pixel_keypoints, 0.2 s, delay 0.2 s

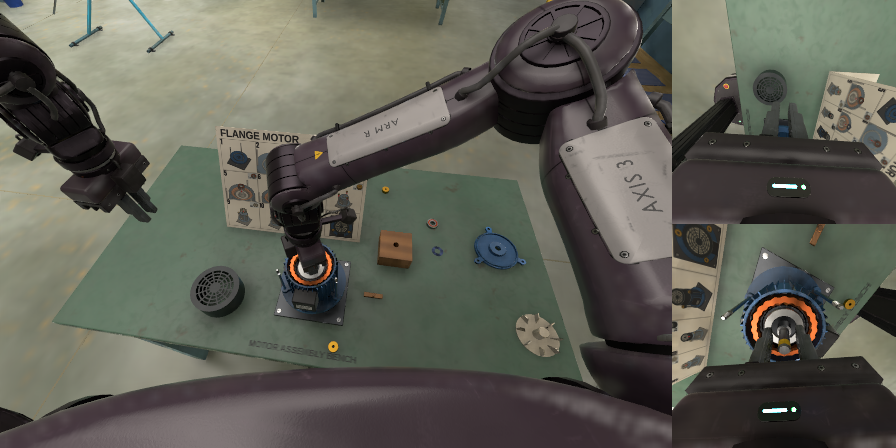R -59 86 600, 0 57 82, 37 76 -53, 32. L -359 -23 499, 0 56 83, 17 -81 56, 12. Base. Camera 1480, 0 -57 -82

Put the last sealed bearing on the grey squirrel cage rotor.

R469490428471524441479554439 L263409499 B500500500
